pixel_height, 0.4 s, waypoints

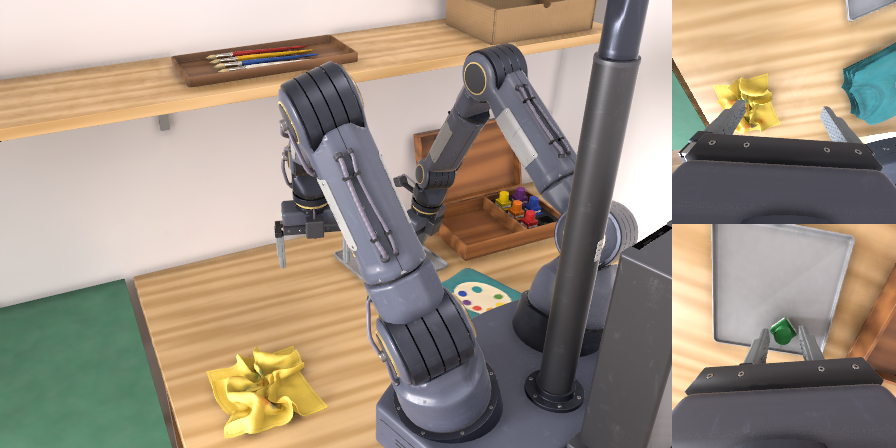R 165 902 1390, -17 97 17, 69 0 72, 42. L -55 730 1097, -1 100 7, 99 0 12, 110. Base. Camera 962, -1 51 86, 100 2 0

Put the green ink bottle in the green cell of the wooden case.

R412247060500500500477 L314257232 B500500500
